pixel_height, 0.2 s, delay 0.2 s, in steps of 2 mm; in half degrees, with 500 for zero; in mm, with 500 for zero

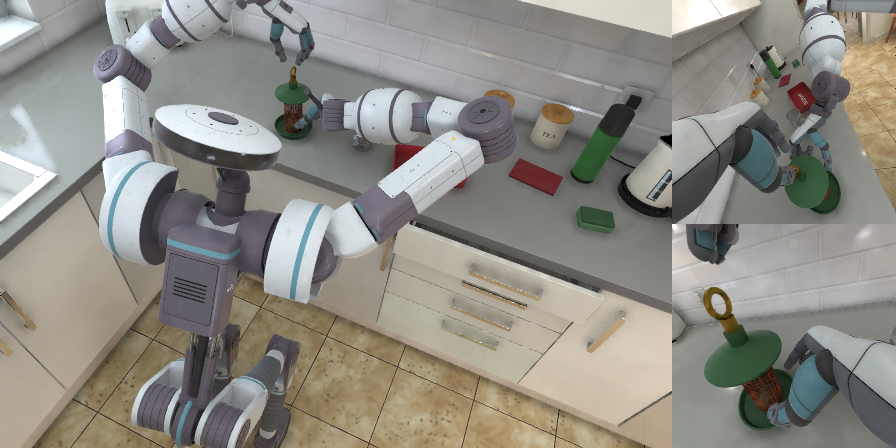R -38 976 1273, -60 74 32, 48 1 88, 45, tips 21 13 153, 22 103 155, 8 54 93. L -87 770 1287, 1 100 -1, -100 1 9, 26, tips 22 -35 153, 30 -81 154, 6 -81 154. Camera 1958, 5 76 64, 100 -6 0

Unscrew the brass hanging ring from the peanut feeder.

R305117489501500500499t500500500i500500500m500500500 L290057593500500500501t500500500i500500500m500499500
